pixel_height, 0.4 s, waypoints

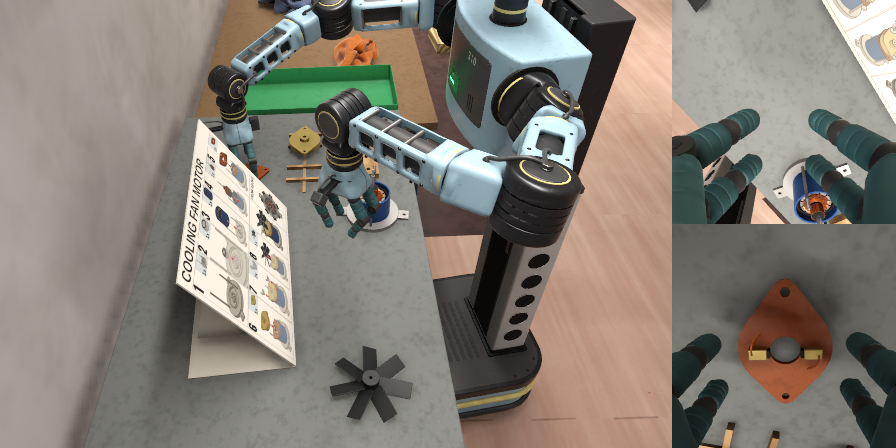R -253 825 1052, 0 100 0, -29 0 96, 84, tips 18 -50 131, 19 50 131, -19 50 131, -19 -50 131. L -2 679 695, 0 100 0, -84 0 54, 32, tips 19 24 131, 19 -24 131, -19 -24 131, -19 24 131. Base. Camera 866, -2 70 71, 100 3 0

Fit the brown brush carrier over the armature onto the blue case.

R245170016500499500501t500500500i500500500m500500500r500500499 L345219186500500500500t500500499i500500500m500500500r500500500 B500500500
